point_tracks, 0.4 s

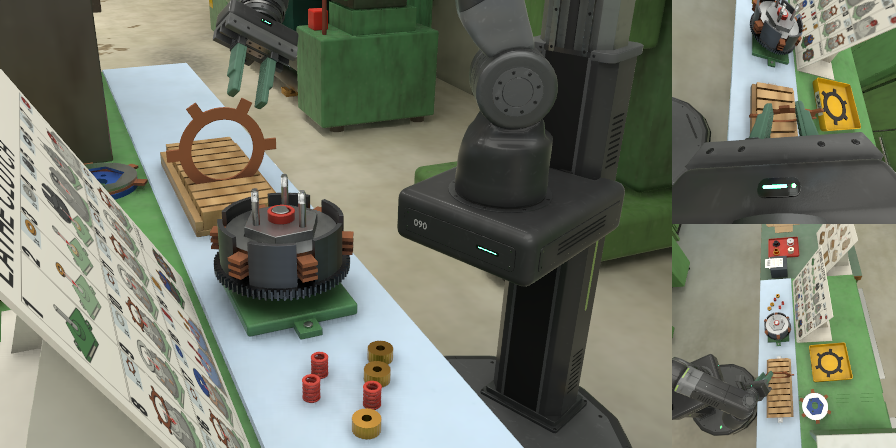R -119 -179 1004, -8 89 -44, -81 -31 -50, 32. Base. Camera 429, 0 -90 -43
0: (258.0, 22.7, 1.057)
1: (263.6, 98.8, 1.017)
2: (230.5, 83.5, 0.991)
base: (0.000, 0.000, 0.000)

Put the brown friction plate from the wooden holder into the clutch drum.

0: (257.2, 28.9, 1.053)
1: (252.8, 100.9, 1.005)
2: (239.9, 95.1, 0.995)
